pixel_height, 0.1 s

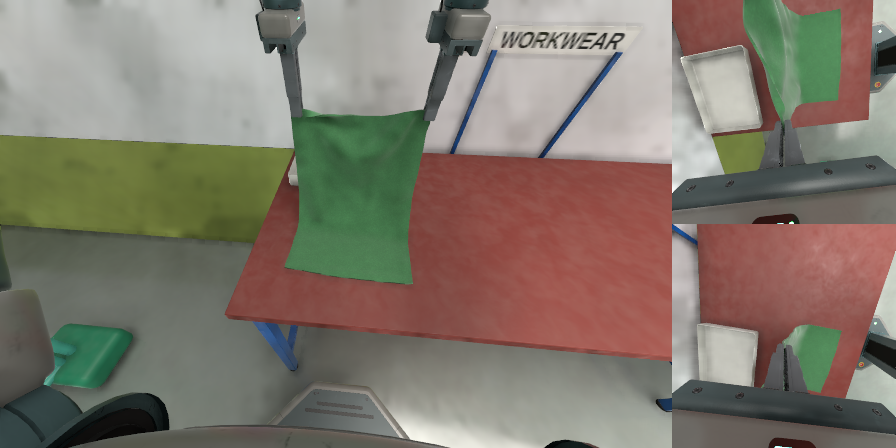R 200 190 500, 1 100 9, -9 9 -99, 3. L -87 192 526, 0 100 8, -10 8 -99, 4. Base. Head 5 47. Camera 521, 0 73 68, 100 0 0

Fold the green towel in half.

R424118309500500500501 L299114307501500500499 B500500500
